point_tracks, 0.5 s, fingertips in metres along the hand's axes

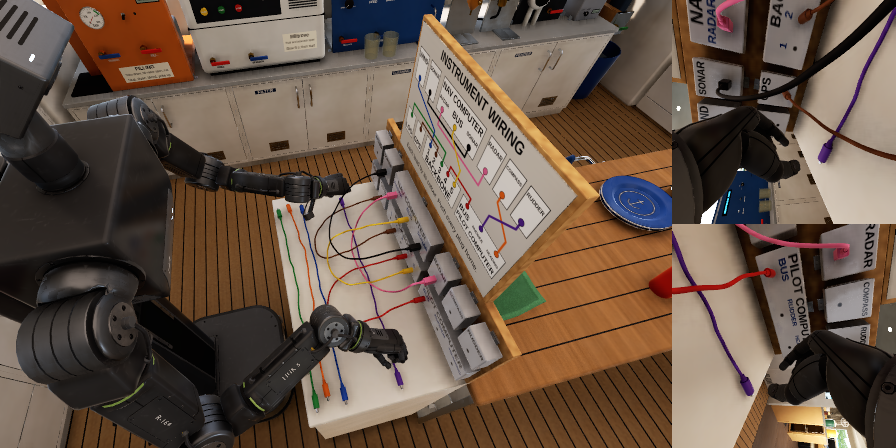R 134 311 743, 36 85 38, 91 -40 5, 12, tips 13 22 105, 13 58 105, 5 36 62, -8 34 55, -17 32 50. L 12 -104 1038, 10 -2 99, -98 18 10, 13, tips 13 -21 104, 13 -57 105, 6 -36 62, -9 -33 56, -18 -33 50. Base. Camera 1661, -1 -58 -82
0: (377.9, 320.6, 0.697)
1: (387.5, 362.8, 0.742)
2: (400.4, 356.7, 0.743)
3 thumb: (0.013, 0.022, 0.105)
4 index: (0.013, 0.058, 0.105)
5 middle: (0.005, 0.036, 0.062)
6 ring: (-0.008, 0.034, 0.055)
7 little: (-0.017, 0.032, 0.050)
10: (335.2, 187.2, 0.918)
11: (333.8, 191.4, 1.039)
12: (344.0, 189.4, 1.036)
13 thumb: (0.013, -0.021, 0.104)
14 index: (0.013, -0.057, 0.105)
15 middle: (0.006, -0.036, 0.062)
16 ring: (-0.009, -0.033, 0.056)
17 little: (-0.018, -0.033, 0.050)
base: (0.000, 0.000, 0.000)

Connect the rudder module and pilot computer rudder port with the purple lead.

0: (393.0, 325.0, 0.728)
1: (393.4, 373.8, 0.750)
2: (406.6, 370.2, 0.754)
4 index: (0.012, 0.057, 0.105)
5 middle: (0.005, 0.037, 0.063)
10: (349.3, 197.3, 0.942)
11: (336.8, 195.9, 1.057)
12: (346.5, 194.1, 1.062)
13 thumb: (0.014, -0.022, 0.105)
15 middle: (0.006, -0.037, 0.062)
